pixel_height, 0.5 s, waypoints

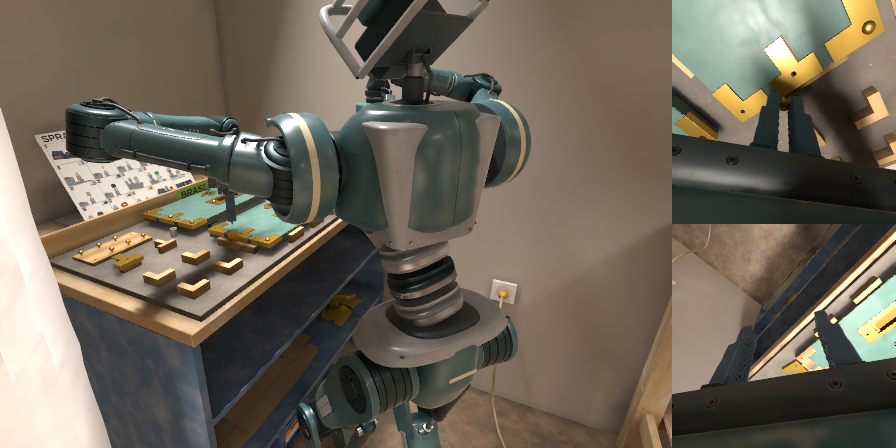R 110 233 1079, 1 100 0, -89 0 -45, 60. L -262 362 923, -1 100 0, 24 1 -97, 11. Base. Camera 461, 0 39 92, 100 1 0

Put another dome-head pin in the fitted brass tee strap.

R376148228 L239221081499502499489 B500500500
